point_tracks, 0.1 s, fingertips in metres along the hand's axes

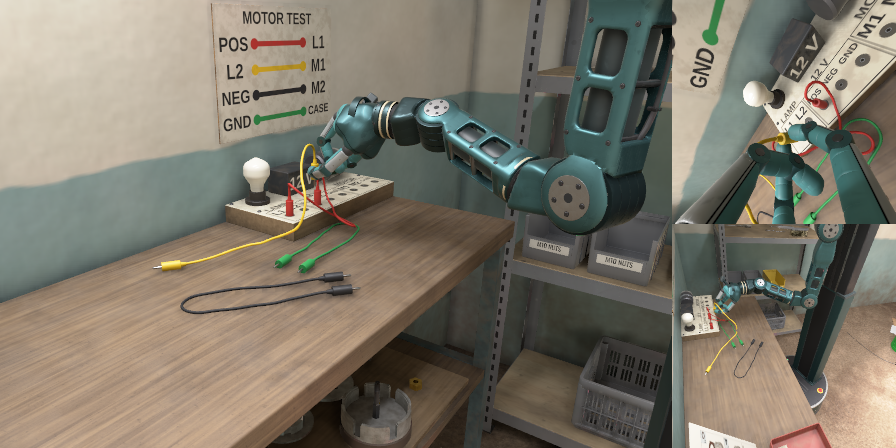R -36 -102 973, -68 47 57, 53 85 -6, 21, tips 0 29 105, 13 7 150, -11 6 149. Base. Camera 359, 1 -94 -34
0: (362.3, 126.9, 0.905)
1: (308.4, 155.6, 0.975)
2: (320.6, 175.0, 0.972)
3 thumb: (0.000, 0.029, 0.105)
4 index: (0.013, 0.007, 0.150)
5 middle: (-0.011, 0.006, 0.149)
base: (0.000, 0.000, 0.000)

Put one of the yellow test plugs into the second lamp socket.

0: (353.2, 131.7, 0.921)
1: (302.9, 163.1, 0.990)
2: (310.6, 175.2, 0.988)
4 index: (-0.006, -0.004, 0.138)
5 middle: (0.007, -0.004, 0.137)
